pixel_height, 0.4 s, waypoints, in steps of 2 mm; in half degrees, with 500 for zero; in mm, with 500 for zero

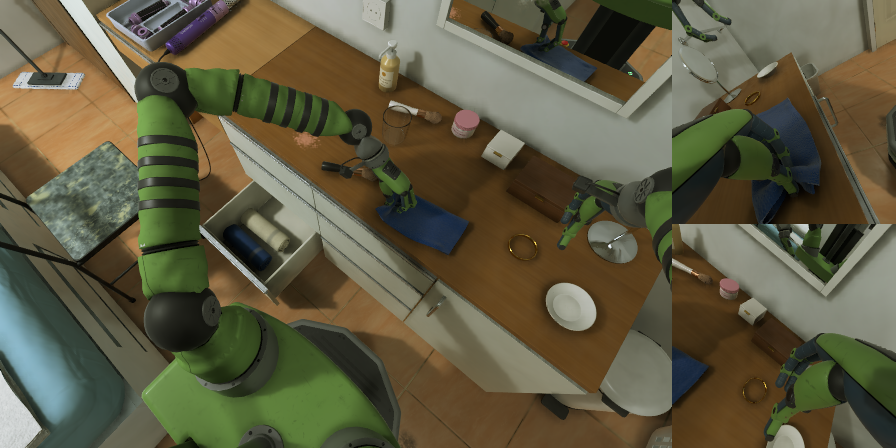R 416 610 268, -9 99 -14, 53 17 83, 44, tips 15 11 146, 23 70 144, 6 70 143. L 117 814 444, 6 100 -4, -85 7 51, 10, tips 15 -31 147, 22 -55 141, 6 -57 142. Camera 1536, -3 90 43, 100 4 0

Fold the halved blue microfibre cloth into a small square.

R567230463500500500501t500499500m500501500 L392205360500500500490t501486498i500510498m499507499
